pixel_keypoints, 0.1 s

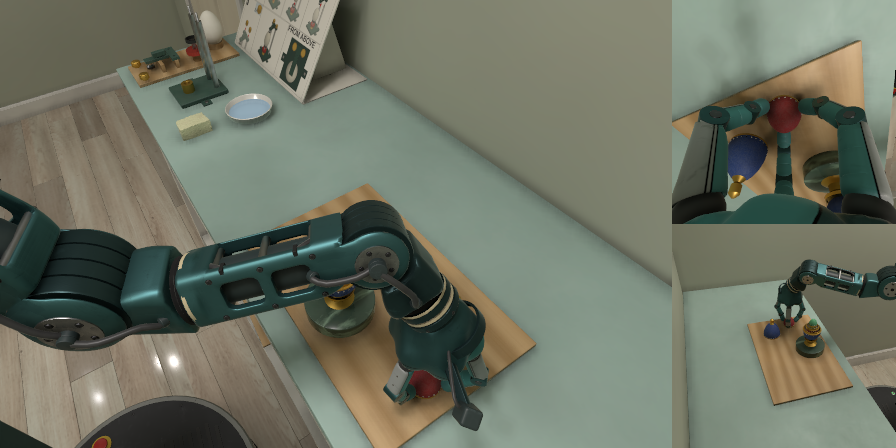R 113 190 535, 6 68 73, -93 -22 28, 40, tips 0 -28 152, 25 14 152, -24 14 152. Camera 557, -6 -67 -74

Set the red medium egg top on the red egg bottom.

R598652500609733501567712499t500502500i498499500m501499500
